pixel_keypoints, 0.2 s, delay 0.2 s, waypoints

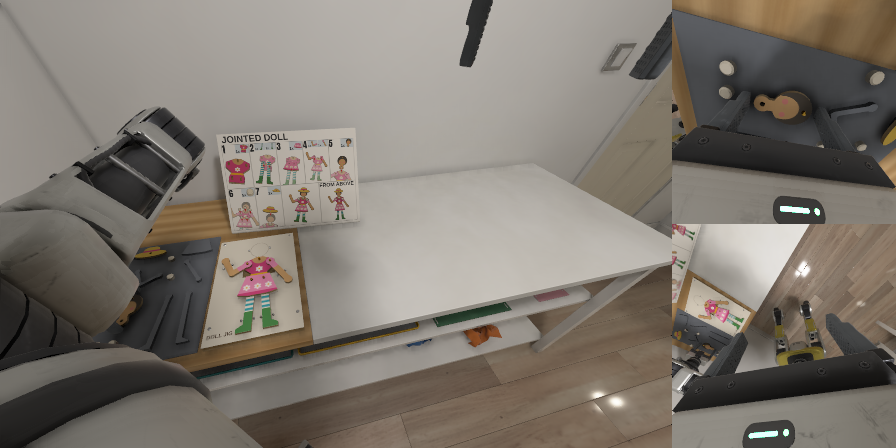R 174 -137 192, 0 76 65, 87 32 -37, 110. L -484 192 547, 0 76 65, -21 -64 74, 89. Base. Head 29 41. Camera 1307, 0 -76 -65

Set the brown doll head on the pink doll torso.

L250560468294588460277638488 B500500500 E498498
